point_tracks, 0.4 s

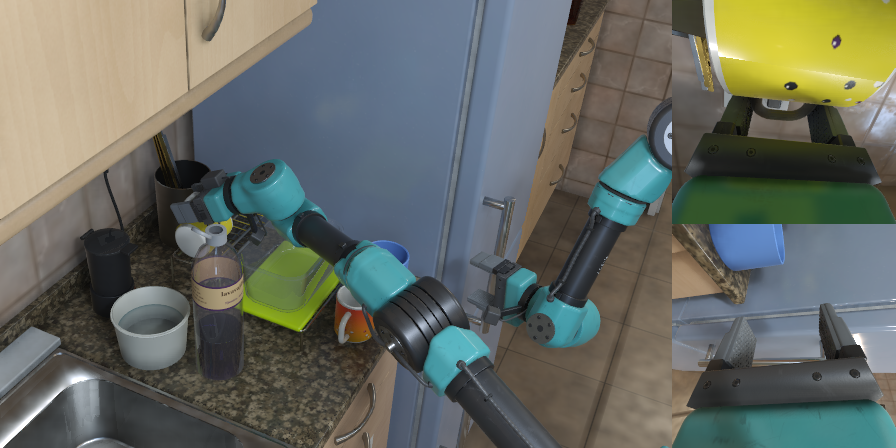R 264 101 1607, -72 -35 60, -2 -85 -52, 73. L -266 -39 1604, -85 12 52, -40 52 -76, 63. Camera 1103, 5 -82 -57
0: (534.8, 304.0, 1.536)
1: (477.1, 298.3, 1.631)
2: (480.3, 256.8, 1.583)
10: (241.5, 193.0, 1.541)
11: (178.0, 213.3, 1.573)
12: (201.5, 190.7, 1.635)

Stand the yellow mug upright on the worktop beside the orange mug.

0: (534.9, 304.0, 1.535)
1: (477.2, 298.3, 1.631)
2: (480.4, 256.8, 1.583)
10: (266.5, 177.1, 1.494)
11: (201.5, 196.9, 1.528)
12: (221.4, 175.9, 1.583)
